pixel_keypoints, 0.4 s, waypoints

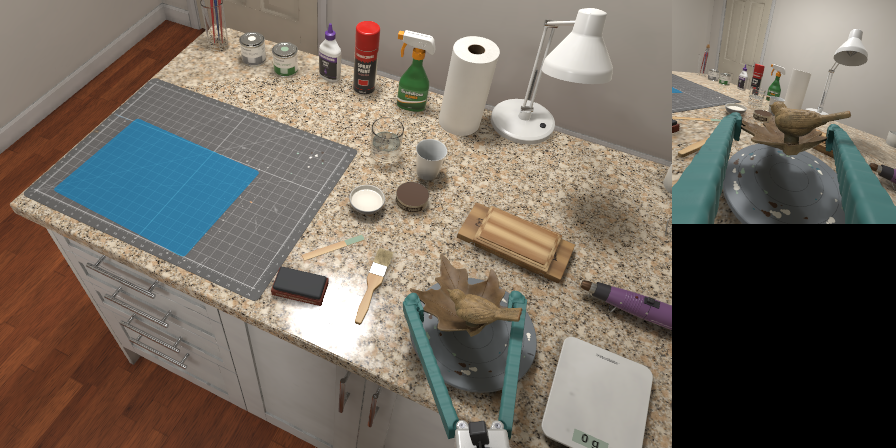R 239 151 1066, 7 -67 74, 99 -4 -13, 162. Camera 1951, 2 -62 -78

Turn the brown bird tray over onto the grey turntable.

R644727519599636506681649521
